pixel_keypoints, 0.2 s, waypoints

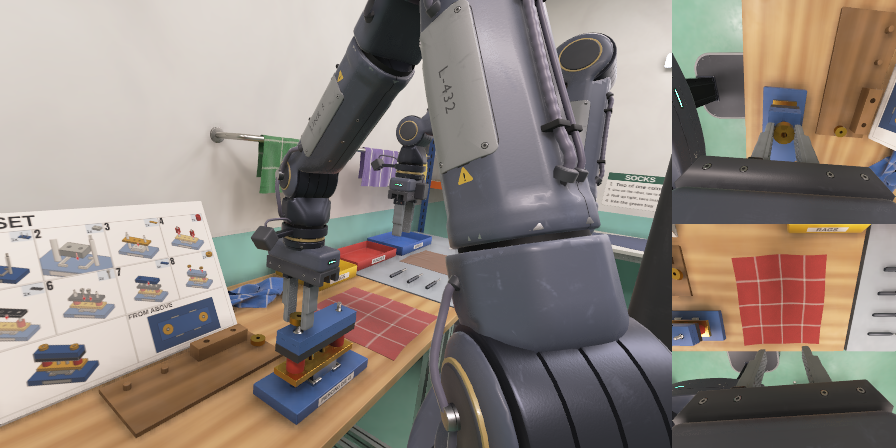R 157 12 826, -9 98 20, 53 -12 84, 50. L -60 148 553, -9 98 20, -79 -19 58, 27. Base. Camera 406, 9 -97 -20

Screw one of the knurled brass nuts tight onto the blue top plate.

R571431499559509500570503500 L467532501457637488466643516 B501500500
